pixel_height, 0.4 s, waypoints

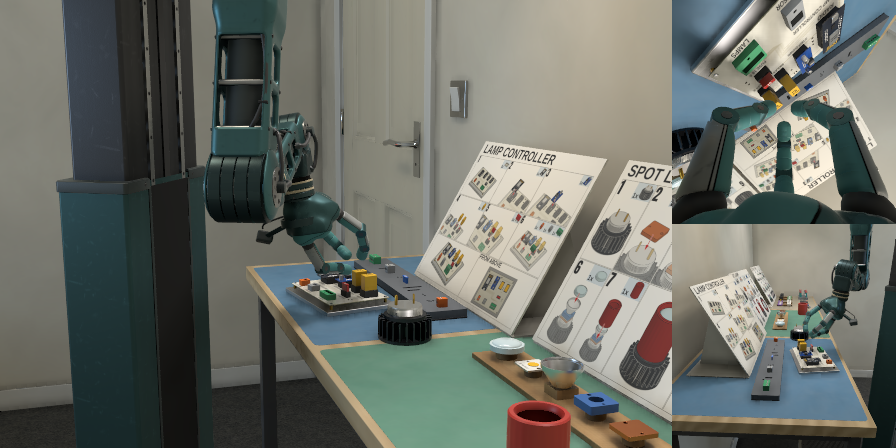R 20 289 1339, 56 70 45, 42 -70 57, 22, tips 0 -20 153, 16 9 152, -17 10 153. Base. Camera 378, 0 17 99, 100 1 0

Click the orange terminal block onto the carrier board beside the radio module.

R368254094482449482499t500500499i500500500m500500500 B500500500
